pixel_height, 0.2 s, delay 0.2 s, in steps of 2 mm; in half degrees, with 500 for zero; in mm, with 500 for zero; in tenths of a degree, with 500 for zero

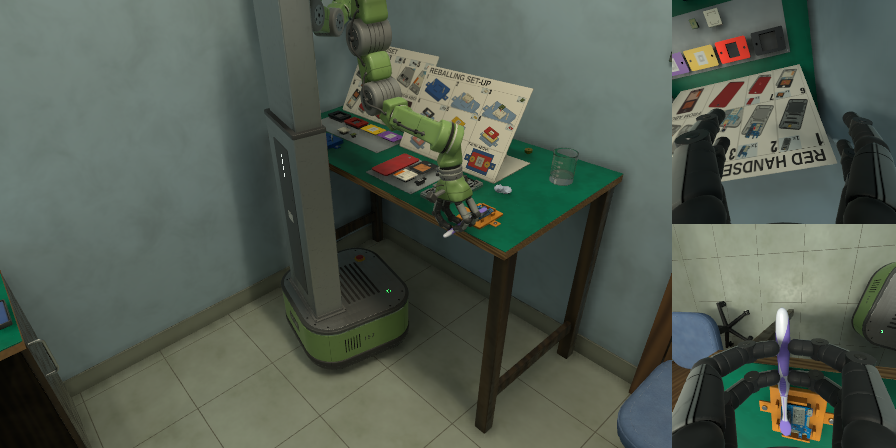R 266 763 1119, 12 98 -15, -62 20 76, 7, tips 18 -12 129, 18 12 131, -18 11 130, -18 -12 131. L 63 498 2135, 0 100 0, -42 0 91, 126, tips 18 74 147, 18 -74 147, -18 -74 147, -18 74 147. Base. Camera 1585, -4 54 84, 100 8 0

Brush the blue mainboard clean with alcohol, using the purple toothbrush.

R455228411500500500493t500503499i500489493m500494498r500511493 L360041544 B500500500
